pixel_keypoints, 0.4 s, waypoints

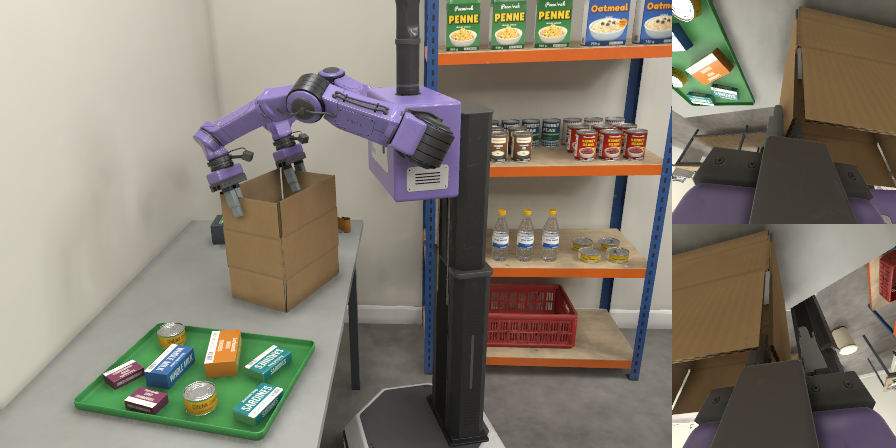R -110 -119 1786, 34 93 15, 52 -32 79, 42. L -259 -34 1560, 34 93 14, 53 -31 79, 7. Base. Camera 777, -4 -94 -35

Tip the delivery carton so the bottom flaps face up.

R450386500457445500468437500 L387421501411478511395488492 B500500500
